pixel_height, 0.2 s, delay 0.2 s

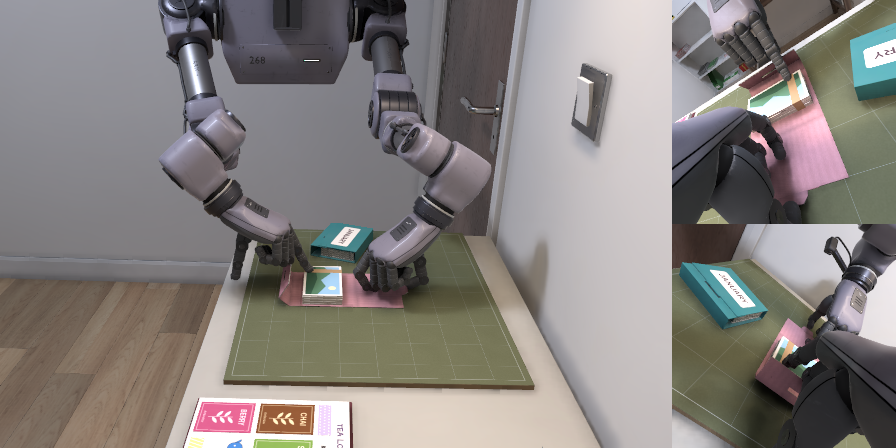R -91 483 916, 8 100 -1, 100 -8 1, 73, tips 15 -12 123, 26 107 124, 5 44 74, -11 40 66, -27 37 59. L 107 503 895, 7 100 2, 96 -8 27, 27, tips 15 -17 109, 23 -75 109, 5 -43 74, -11 -40 66, -27 -38 60. Base. Camera 512, 1 40 92, 100 -3 0

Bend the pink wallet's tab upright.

R271274023500500503499t500500500i500502499m500500500r500500500l500500500 L387290009502500493491t502492498i500501501m500500500r500500500l500500500 B500500500
